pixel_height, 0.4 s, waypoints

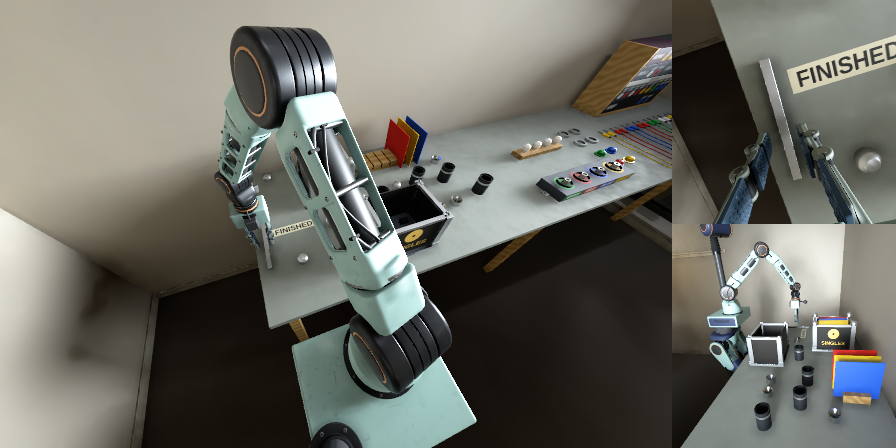R -249 641 427, 0 100 1, 95 0 31, 36. Base. Head -20 52. Camera 698, 0 79 62, 100 0 0

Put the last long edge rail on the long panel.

R265244024500500500500 B500500500 E500500
